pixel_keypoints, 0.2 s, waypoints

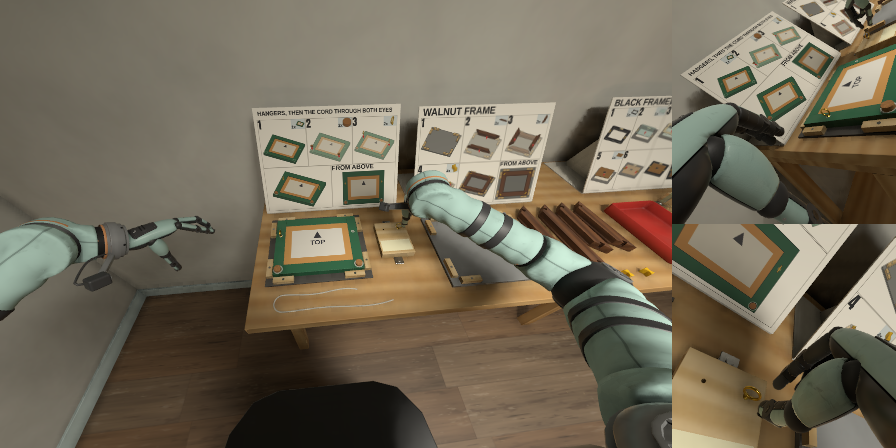R 189 -11 619, -1 66 75, 27 -72 64, 7, tips 13 25 105, 13 53 106, 5 37 62. L -313 52 493, 31 51 80, -53 79 -30, 81, tips 13 10 103, 18 -89 104, 3 -90 105. Base. Head -5 42. Camera 518, 1 -66 -75

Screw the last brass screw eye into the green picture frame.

R578441501t500500500i500500500m500500500 L303490500t500500500i500500500m500500500
